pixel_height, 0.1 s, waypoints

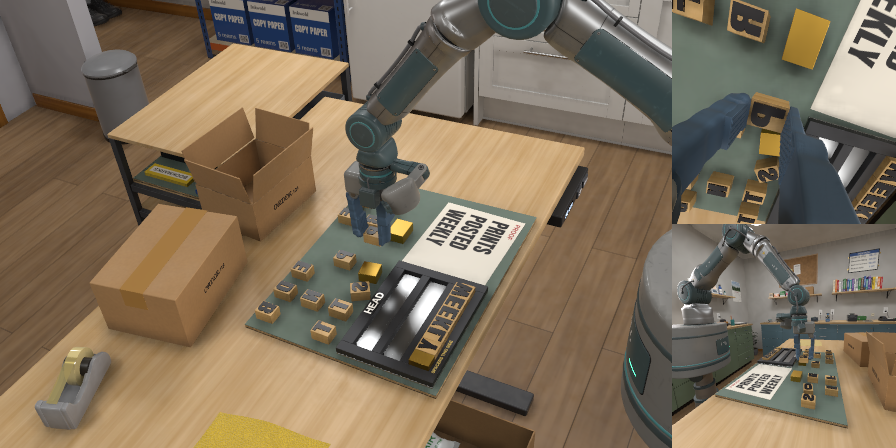R -5 913 1107, -1 100 0, 87 1 -49, 35. Base. Camera 982, -6 62 78, 99 10 0

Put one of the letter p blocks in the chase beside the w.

R421259069500501499490 B500500500
